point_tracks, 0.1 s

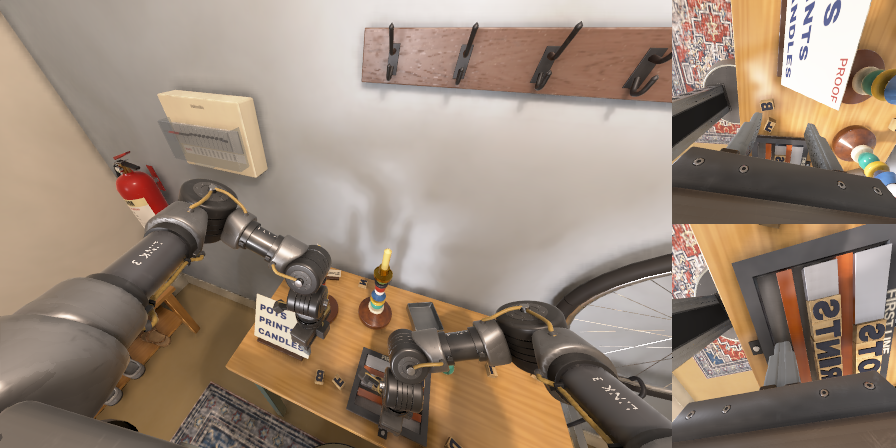R 141 512 624, 0 76 65, 36 -60 71, 0. L -61 321 639, 1 76 65, 49 -57 66, 60. Base. Camera 828, 0 -76 -65
0: (394.1, 398.9, 0.547)
1: (386.0, 415.0, 0.617)
2: (387.5, 406.3, 0.631)
10: (310.0, 316.7, 0.561)
11: (320.9, 325.4, 0.665)
12: (305.0, 351.2, 0.613)
base: (0.000, 0.000, 0.000)

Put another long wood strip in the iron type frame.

0: (394.0, 399.3, 0.549)
1: (385.8, 415.3, 0.620)
2: (387.3, 406.5, 0.634)
10: (310.0, 316.8, 0.561)
11: (320.9, 325.4, 0.665)
12: (305.0, 351.2, 0.613)
